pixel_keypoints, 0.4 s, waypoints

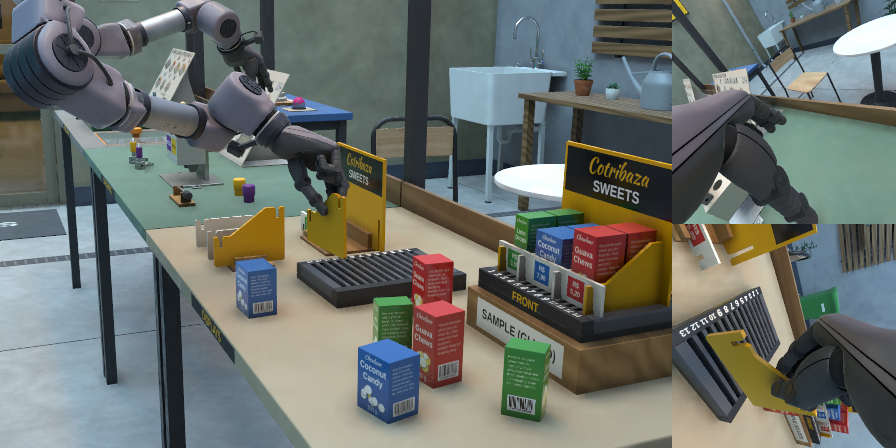R -14 -27 1369, 30 91 -27, 85 -13 52, 0, tips 15 40 124, 21 54 125, 5 53 125, -12 43 55, -28 40 51. L -184 -309 2029, 19 91 37, -21 40 -89, 96, tips 15 12 123, 26 -105 124, 5 -106 125, -16 -106 122, -40 -102 103. Base. Camera 460, 1 -97 -25

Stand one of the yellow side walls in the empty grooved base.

R472405502487506502497503501t504528487i499487494m500487492r500500500l500499501 L411232500415316500430296500 B500500500
